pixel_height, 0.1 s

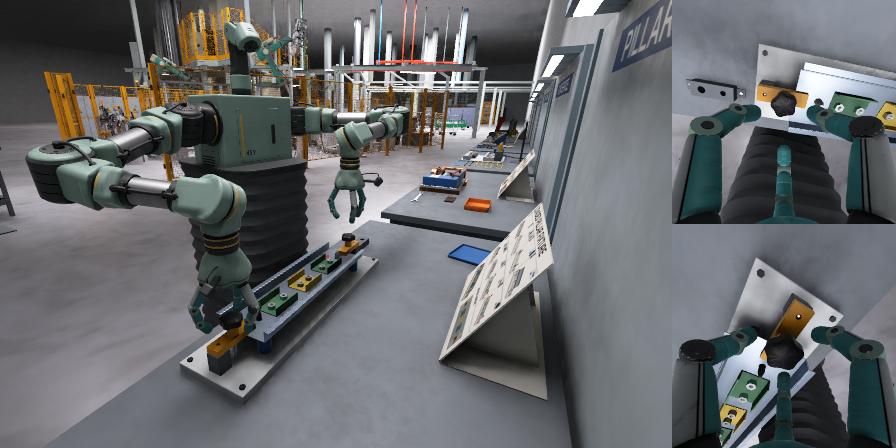R -202 383 534, -1 100 1, -88 -1 48, 70, tips 0 -43 146, 37 21 146, -37 21 146. L 43 311 974, 0 100 0, 21 0 -98, 60, tips 0 37 146, 33 -19 146, -34 -19 146. Base. Camera 492, 0 33 94, 100 -1 0

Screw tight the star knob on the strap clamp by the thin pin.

R230312123500500500501t500500500i501501500m500500500 L348215180500500500499t500500500i500500500m500500500 B500500500
